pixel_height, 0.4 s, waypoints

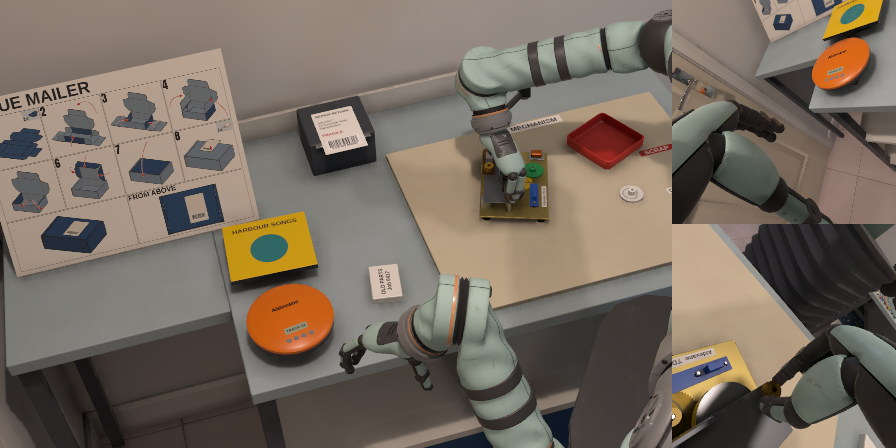R 192 1155 1179, 0 100 1, 29 1 -96, 7, tips 13 25 104, 13 52 106, 6 38 52. L -17 1028 740, 0 100 0, 92 0 -40, 81, tips 13 10 103, 18 -89 104, 3 -89 105. Base. Camera 1222, -6 71 70, 100 8 0

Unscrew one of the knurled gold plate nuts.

R508191067499584501505t500497500i500504500m500500502 L389371194500500500500 B500500500
